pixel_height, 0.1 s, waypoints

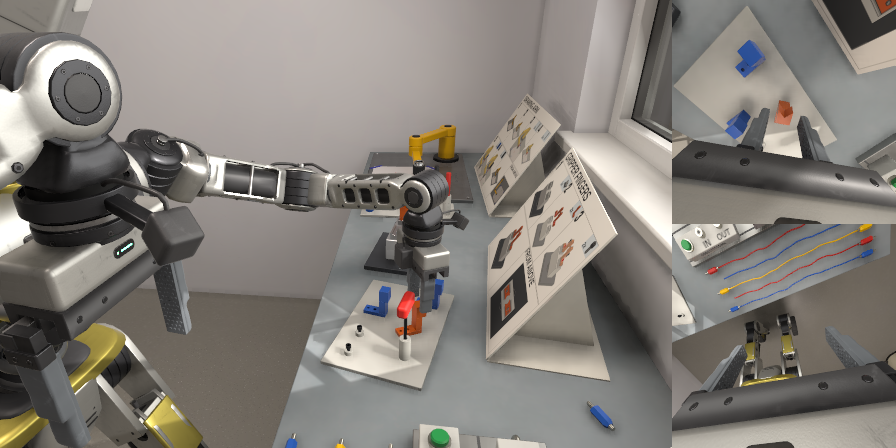R -169 249 279, 0 100 0, -30 0 -95, 110. L 131 497 711, -1 100 0, 29 0 -96, 40. Base. Camera 577, -2 43 90, 100 4 0

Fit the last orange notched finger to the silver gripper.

R131365328 L418301071500502500500 B500500500
